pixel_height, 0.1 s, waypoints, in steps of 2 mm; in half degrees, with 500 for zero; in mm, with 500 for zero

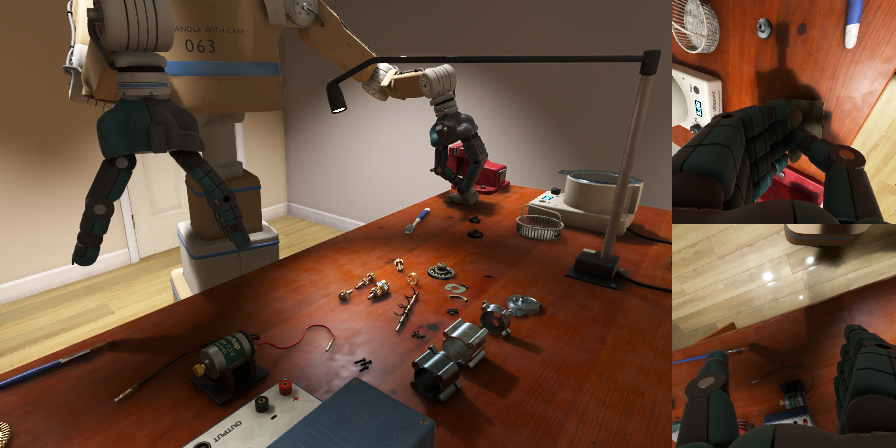R -233 206 541, 0 100 0, 87 0 48, 156, tips 0 -96 181, 43 93 184, 14 93 184, -14 93 184, -43 93 184. L 350 268 1116, 32 93 -17, -82 37 43, 0, tips 0 20 178, 43 -5 183, 14 -5 183, -14 -5 183, -43 -5 183. Camera 1094, 0 33 94, 100 0 0

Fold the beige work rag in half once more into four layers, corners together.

R164234444500500500500 L466178413500500500500t500483493i500507497m500507497r500507497l500507497
